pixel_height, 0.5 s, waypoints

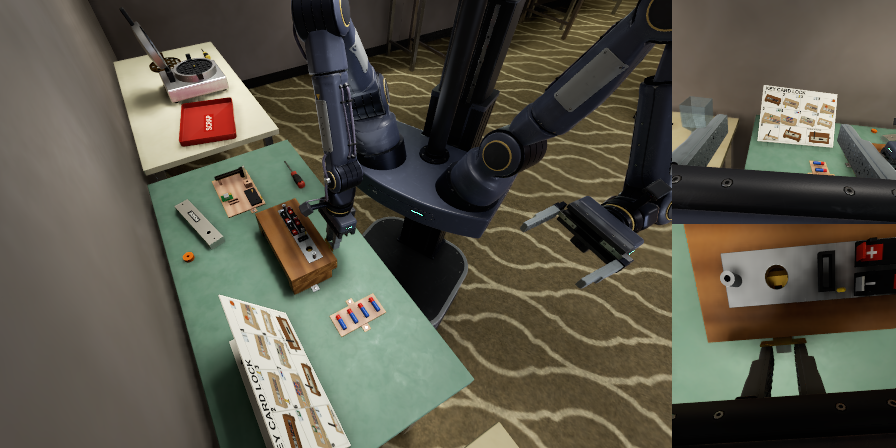R -17 720 554, -12 99 -7, -49 0 87, 20. L 361 458 327, -90 7 -43, -43 -6 90, 110. Base. Camera 783, -1 76 65, 100 1 0

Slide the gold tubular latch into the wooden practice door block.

R328242063500500500500 L555250325500500500500 B500500500
